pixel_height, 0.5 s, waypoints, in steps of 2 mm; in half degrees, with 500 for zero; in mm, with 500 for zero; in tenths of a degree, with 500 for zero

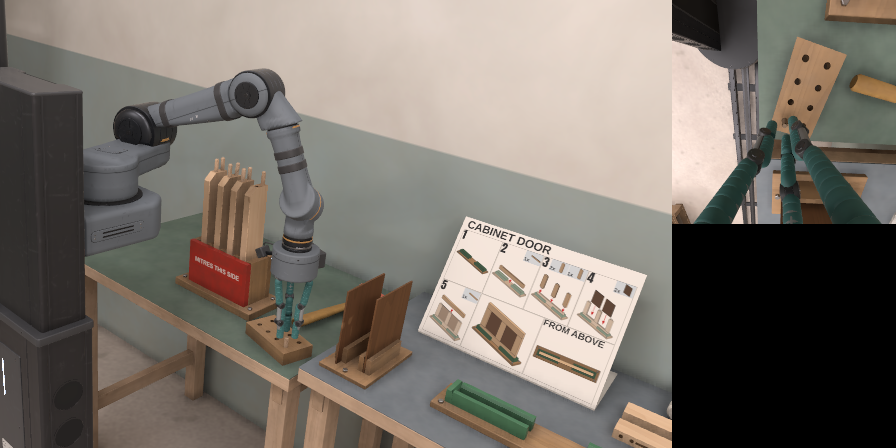R -19 711 1233, 0 100 0, -15 0 99, 22. Base. Camera 1503, 4 34 94, 99 -12 0

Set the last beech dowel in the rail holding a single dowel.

R286337386 B500500500
